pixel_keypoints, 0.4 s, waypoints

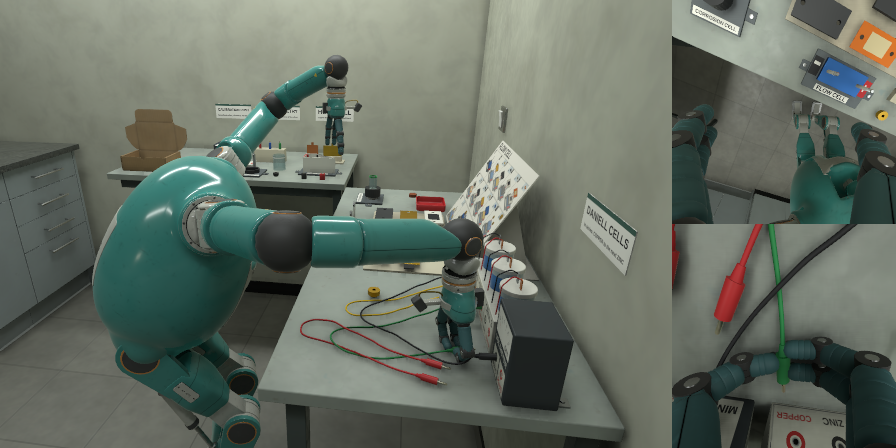R 224 244 849, 5 93 37, -12 -36 93, 4, tips 0 -12 128, 12 8 129, -12 9 130. L -1 -252 1441, -1 93 37, 22 36 -91, 126, tips 0 75 145, 12 -74 147, -12 -74 147. Base. Camera 535, 0 -93 -37

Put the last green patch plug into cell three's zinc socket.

R622592490619678499616668493t500520486i500484491m500481489 L499324500 B500500500
